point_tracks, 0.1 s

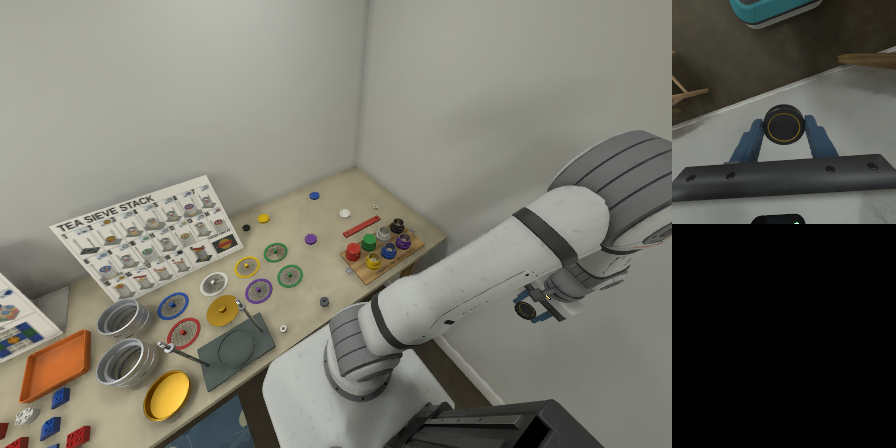R 552 246 646, 0 67 75, -34 -70 62, 49. Base. Head -33 48. Camera 735, 0 -67 -75
0: (557.2, 289.9, 0.556)
1: (537.1, 319.9, 0.624)
2: (516.1, 297.4, 0.668)
base: (0.000, 0.000, 0.000)
head: (-0.571, 0.843)

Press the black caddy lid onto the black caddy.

0: (545.8, 279.6, 0.567)
1: (525.6, 308.5, 0.638)
2: (508.6, 290.3, 0.674)
